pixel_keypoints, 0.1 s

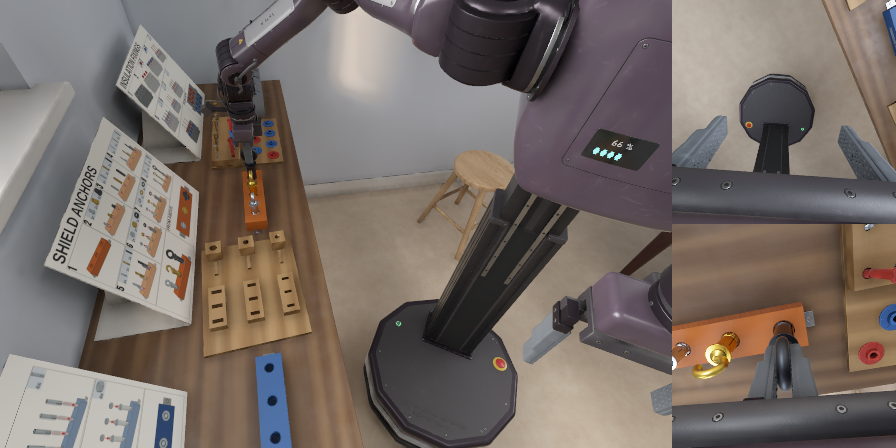R -243 -189 986, -5 66 75, -11 -75 66, 11. L 258 149 348, -5 66 75, -92 -32 23, 110. Base. Camera 730, 5 -66 -75

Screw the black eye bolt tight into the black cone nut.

R407342500413402504413395496 L853638500690683500832764500 B500500500
